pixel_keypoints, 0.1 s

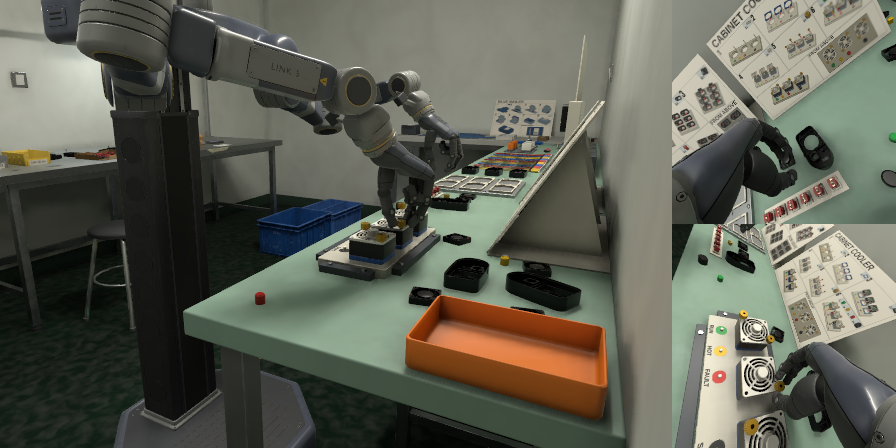R 111 -9 797, -1 97 25, 90 -10 42, 17, tips 15 31 124, 24 62 125, 6 63 126, -10 40 66, -22 39 59. L 272 -148 1212, -1 97 25, -88 -12 45, 22, tips 16 -28 125, 24 -65 125, 6 -65 125, -10 -40 66, -22 -40 59. Base. Camera 267, 0 -97 -26

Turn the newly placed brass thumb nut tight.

R567385499558492496570488503t500500500i500500500m500499500r500499500l501500500 L606343500596413498609414501t500500500i500500500m500500500r500500499l501500499 B500500500
